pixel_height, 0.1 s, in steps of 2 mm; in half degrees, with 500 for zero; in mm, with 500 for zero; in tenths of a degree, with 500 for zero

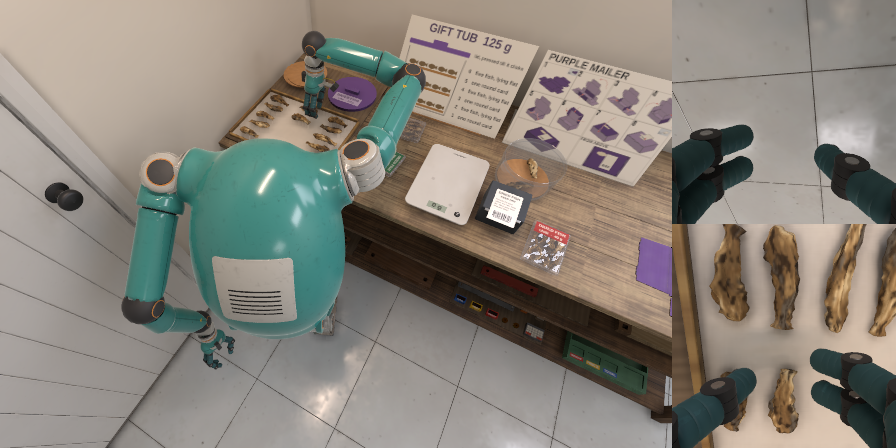R -94 830 959, -5 100 -1, -41 -3 -91, 35, tips 0 -27 145, 12 25 147, -12 25 146. L -456 1338 222, 10 95 -31, 64 17 75, 39, tips 0 29 146, 12 -28 146, -12 -28 146. Base. Camera 1678, -2 86 51, 100 3 0

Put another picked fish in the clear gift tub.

R304106422503505501499t500501500i500500500m500500500 L223356170500500500501t500500500i500500500m500500500 B500500500
